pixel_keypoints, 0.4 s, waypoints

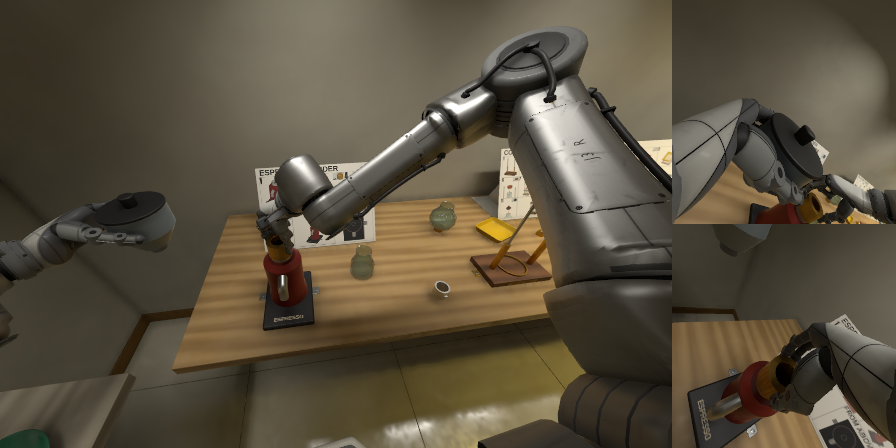R -143 47 559, 1 77 64, -72 -44 54, 52, tips 13 16 134, 26 83 135, 6 84 135, -11 46 61. L -383 -11 442, 92 -11 37, 37 59 -72, 98, tips 9 7 133, 25 -109 135, 7 -107 135, -11 -106 132. Base. Head -13 39. Camera 610, 0 -77 -63

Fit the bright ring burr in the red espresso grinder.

R434467500453530524432524475t502532492i498484497m500484496r500501500 L223500499299514512312470488t499458501i498522503m499518499r500506500 B500500500
